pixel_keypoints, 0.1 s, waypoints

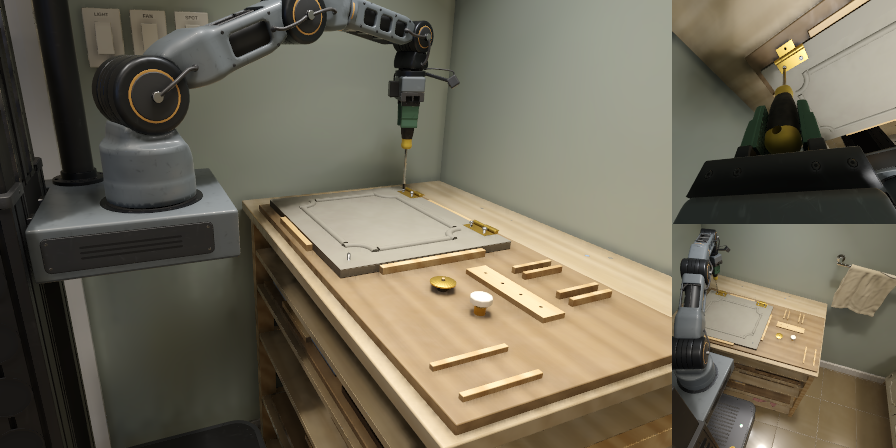R 170 -245 1164, -2 95 33, 5 33 -94, 33. Base. Camera 362, 1 -94 -33

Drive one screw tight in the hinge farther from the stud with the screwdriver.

R573269501571347488570348514 B500500500
